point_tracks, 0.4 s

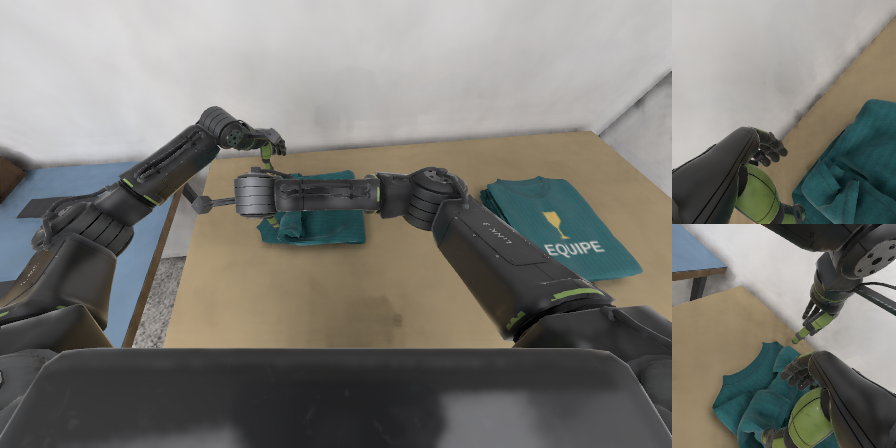R -158 -36 579, 1 49 87, -17 -85 49, 65, tips 15 7 124, 21 87 125, 4 87 125, -13 88 122, -28 89 109. L -179 -191 680, 10 49 87, -23 86 -46, 65, tips 15 -7 124, 21 -87 126, 4 -87 126, -13 -87 121, -27 -89 109. Base. Head 0 57. Camera 599, 0 -54 -84
0: (260.0, 178.2, 0.475)
1: (274.5, 223.3, 0.558)
2: (273.2, 196.2, 0.600)
3: (0.015, 0.007, 0.124)
4: (0.021, 0.087, 0.125)
5: (0.004, 0.087, 0.125)
6: (-0.013, 0.088, 0.122)
7: (-0.028, 0.089, 0.109)
10: (260.8, 125.9, 0.576)
11: (270.9, 170.7, 0.660)
12: (280.9, 150.2, 0.699)
13: (0.015, -0.007, 0.124)
14: (0.021, -0.087, 0.126)
15: (0.004, -0.087, 0.126)
16: (-0.013, -0.087, 0.121)
17: (-0.027, -0.089, 0.109)
base: (0.000, 0.000, 0.000)
head: (0.001, 1.001)

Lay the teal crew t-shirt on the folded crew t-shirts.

0: (261.0, 174.5, 0.467)
1: (274.9, 221.2, 0.550)
2: (274.3, 193.4, 0.592)
4: (0.021, 0.088, 0.125)
5: (0.004, 0.088, 0.125)
10: (261.2, 122.3, 0.568)
11: (269.9, 168.2, 0.652)
12: (280.9, 147.7, 0.692)
13: (0.015, -0.006, 0.124)
15: (0.004, -0.088, 0.126)
16: (-0.013, -0.088, 0.121)
head: (-0.001, 1.001)
